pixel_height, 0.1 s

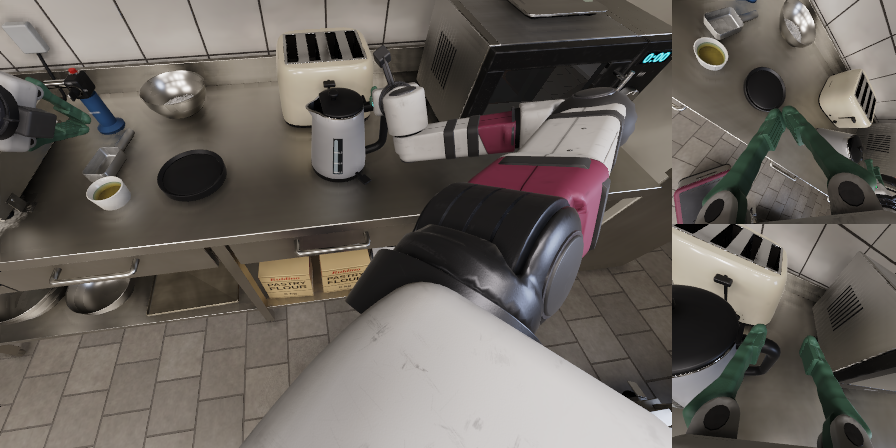R 120 373 610, 2 40 91, 99 -16 5, 44. L -407 280 377, -5 68 73, 36 -67 65, 0. Camera 600, 0 83 55, 100 0 0

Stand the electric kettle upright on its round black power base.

R391112186503491510500 L076120320502500499501
